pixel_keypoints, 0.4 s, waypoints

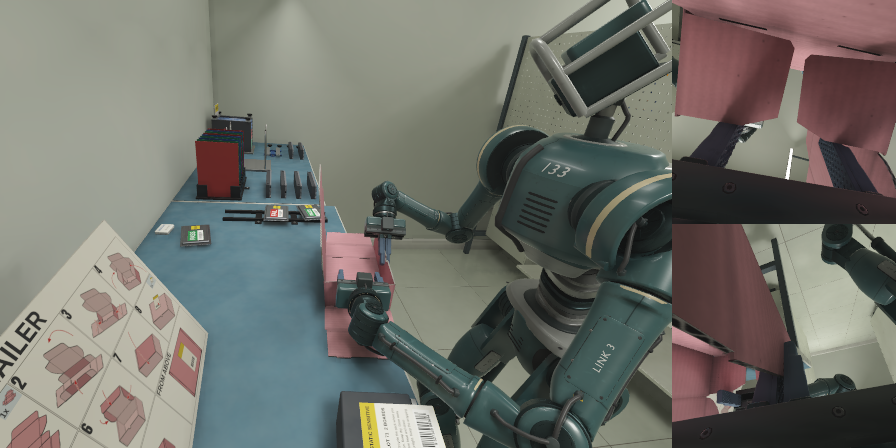R 134 101 954, -5 92 -38, 99 8 6, 3. L 55 125 832, -2 -27 96, -100 -8 -4, 76. Base. Camera 532, 9 -91 -41

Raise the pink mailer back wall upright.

R547491503540549501552551501 L526616505501579505543584505 B500500500
